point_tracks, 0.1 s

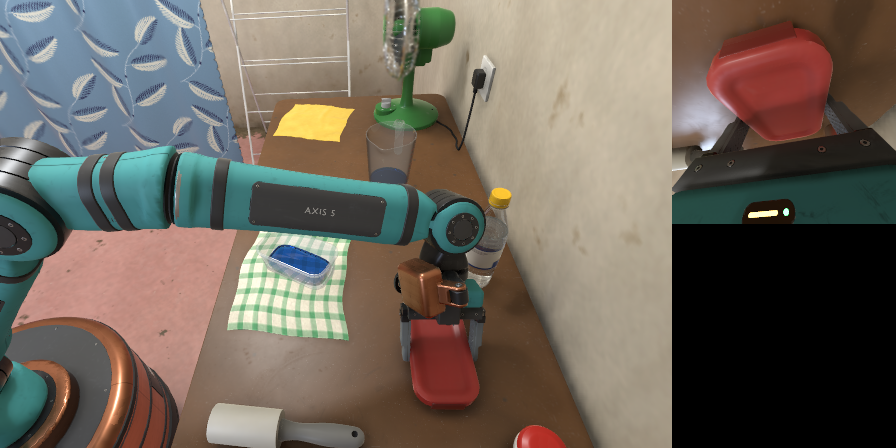R 169 209 600, 3 96 29, 100 -2 -5, 97. Camera 601, -5 -72 -70
0: (442.2, 284.1, 0.565)
1: (402.3, 350.6, 0.603)
2: (474.6, 350.7, 0.597)

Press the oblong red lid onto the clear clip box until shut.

0: (431.6, 260.7, 0.544)
1: (396.9, 332.4, 0.581)
2: (464.2, 327.9, 0.581)
